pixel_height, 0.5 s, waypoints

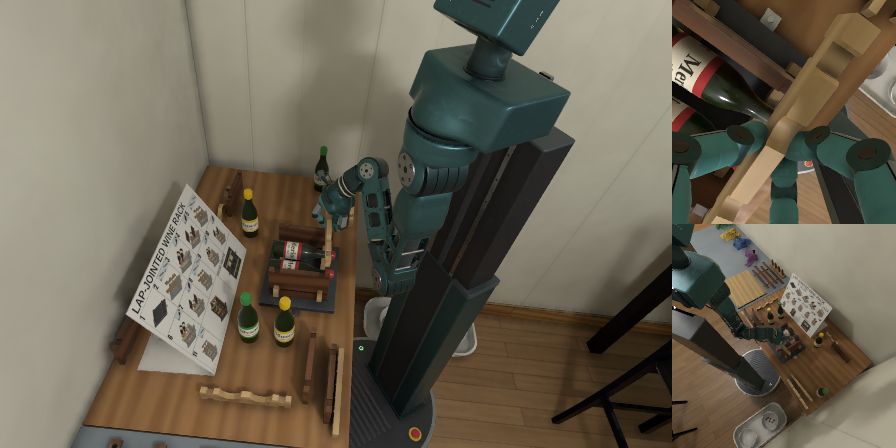R 72 838 833, -4 99 13, 100 4 5, 6, tips 0 -21 152, 6 4 148, -6 3 150. Base. Camera 1026, 7 71 70, 100 -10 0

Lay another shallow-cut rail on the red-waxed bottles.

R329236171485508500515t502537475i473475465m511483490 B500500500
